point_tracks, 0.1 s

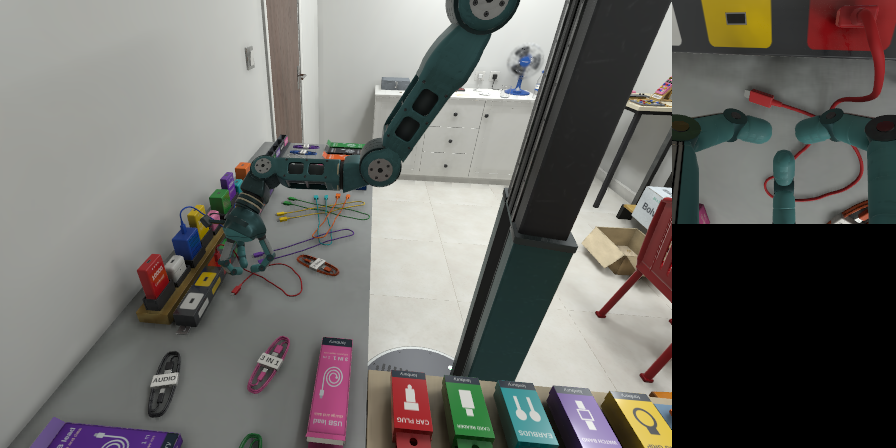R -216 114 840, -6 94 32, 57 -23 79, 23, tips 0 -20 137, 17 10 137, -17 10 136. Base. Camera 580, 1 -85 -53
0: (243.6, 223.2, 0.801)
1: (237.8, 273.5, 0.824)
2: (251.6, 267.4, 0.857)
3: (0.000, -0.020, 0.137)
4: (0.017, 0.010, 0.137)
5: (-0.017, 0.010, 0.136)
base: (0.000, 0.000, 0.000)

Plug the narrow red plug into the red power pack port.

0: (238.5, 223.2, 0.797)
1: (235.2, 271.9, 0.831)
2: (249.7, 264.9, 0.862)
5: (-0.018, 0.010, 0.136)
